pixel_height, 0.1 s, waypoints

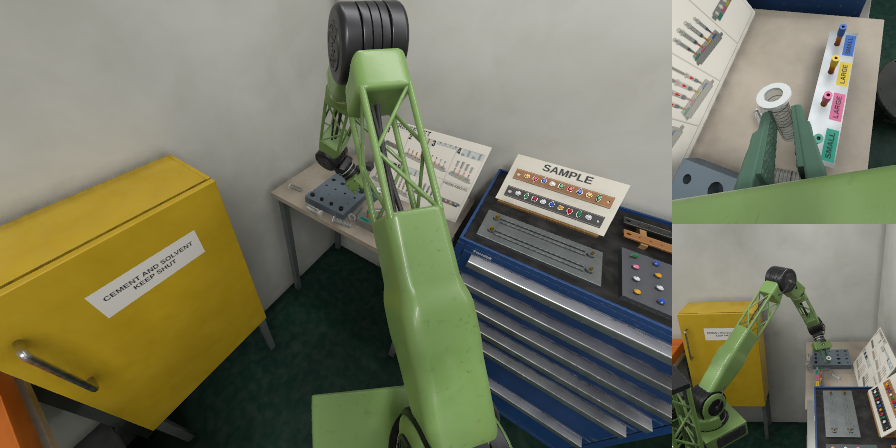R 157 638 799, 71 68 -18, -18 -6 -98, 18. Base. Head -5 44. Camera 741, 0 69 72, 100 0 0

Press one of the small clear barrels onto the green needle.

R375197114498505481482 B500500500 E496500
